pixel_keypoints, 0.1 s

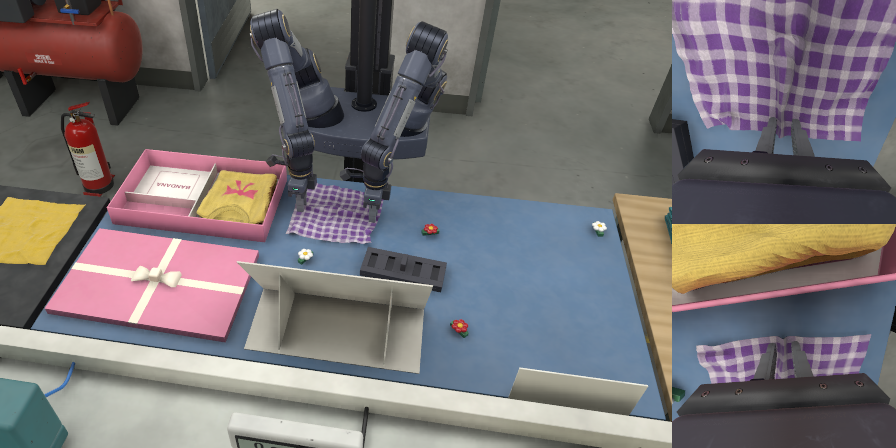R -103 -58 1808, -1 73 69, 21 -67 71, 21. L 110 -26 1775, -1 73 69, 21 -67 71, 21. Base. Camera 1213, 0 -73 -69

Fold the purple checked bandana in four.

R464424501463475503467465499 L538439501537481499535491503 B500500500
